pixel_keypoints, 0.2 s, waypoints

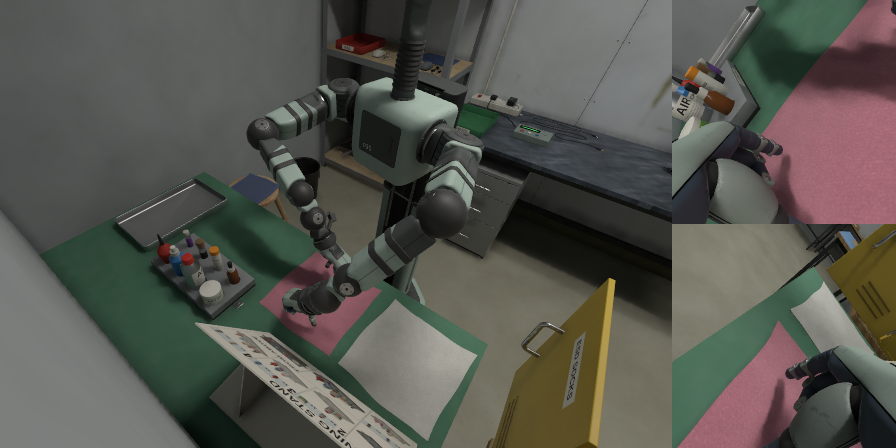R 14 149 975, -5 72 69, 78 45 -42, 61, tips 13 -11 103, 13 88 104, 5 37 63, -9 33 56. L -97 235 873, -4 73 68, 79 45 -43, 60, tips 12 11 103, 13 -87 104, 5 -37 63, -8 -33 56. Base. Camera 801, 4 -73 -68

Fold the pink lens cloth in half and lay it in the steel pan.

R506532500494564498513583502t500500500i501502500m500500500r500500500 L461589500474642500452617500t500500500i501498500m500500500r500500499 B500500500
